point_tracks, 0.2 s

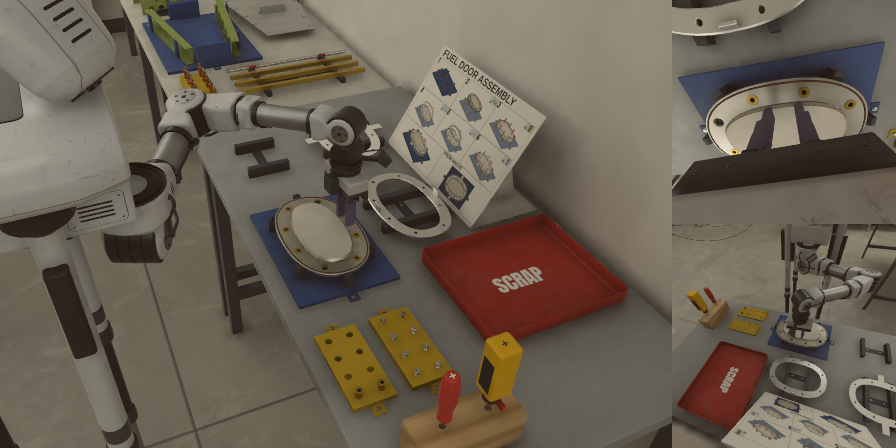R 21 -19 1414, 0 78 62, 47 55 -69, 29. Base. Camera 1788, 1 -79 -62
0: (345.1, 168.8, 1.340)
1: (339.2, 208.5, 1.431)
2: (349.7, 220.5, 1.397)
base: (0.000, 0.000, 0.000)

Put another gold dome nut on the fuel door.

0: (349.4, 182.8, 1.298)
1: (342.2, 222.9, 1.389)
2: (354.7, 235.1, 1.357)
